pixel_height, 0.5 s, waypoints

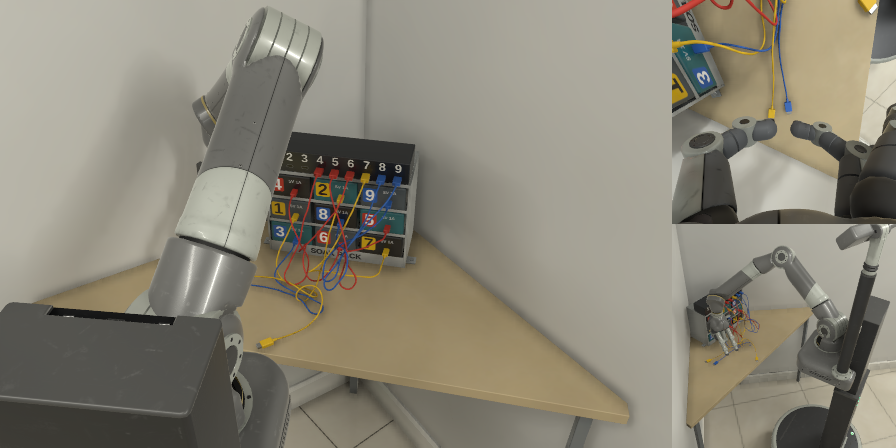R -232 810 1096, -3 100 1, -45 0 -89, 15, tips 0 -21 158, 30 125 157, 0 18 160, -30 124 157. Base. Camera 955, 0 59 81, 100 1 0

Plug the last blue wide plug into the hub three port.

R222247097500477502500t500500500i500500500m500500500r500500500 B500500500
